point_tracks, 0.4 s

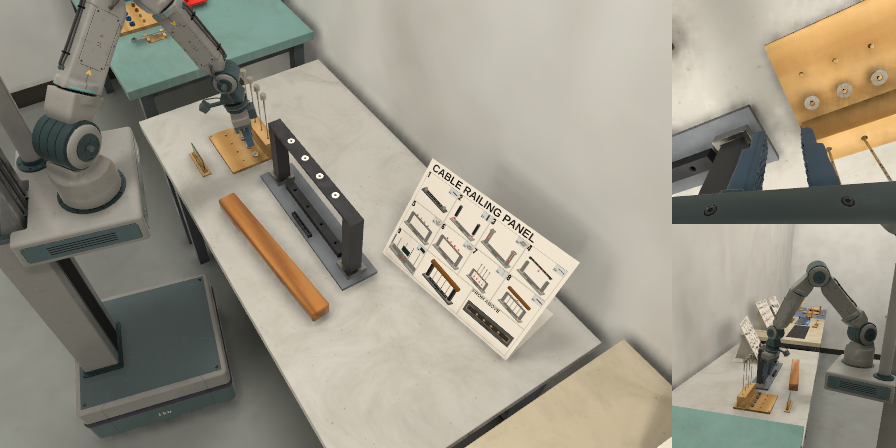R -256 -253 1630, 15 60 78, -23 -75 62, 30. Base. Camera 1220, 0 -63 -77
0: (236.3, 106.0, 1.536)
1: (249.3, 142.8, 1.614)
2: (247.1, 131.7, 1.645)
base: (0.000, 0.000, 0.000)

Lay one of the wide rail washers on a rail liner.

0: (239.8, 115.6, 1.610)
1: (252.6, 150.2, 1.689)
2: (250.9, 139.4, 1.720)
